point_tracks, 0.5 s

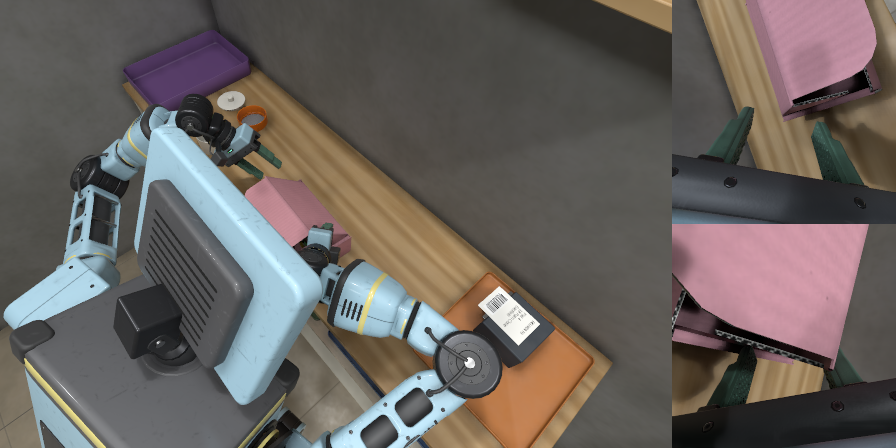R -23 39 881, 15 -26 95, 13 -95 -28, 60. L -173 -140 916, 65 47 60, -76 30 58, 61. Base. Camera 890, -1 -52 -85
0: (315.5, 256.3, 0.766)
1: (323.5, 254.1, 0.892)
2: (327.6, 223.4, 0.869)
10: (227.3, 138.9, 0.844)
11: (256.4, 173.7, 0.940)
12: (277.1, 161.3, 0.893)
base: (0.000, 0.000, 0.000)

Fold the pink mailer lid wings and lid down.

0: (316.0, 256.4, 0.770)
1: (324.0, 254.7, 0.896)
2: (328.0, 224.1, 0.874)
10: (231.4, 122.6, 0.756)
11: (248.1, 171.3, 0.852)
12: (284.3, 151.1, 0.825)
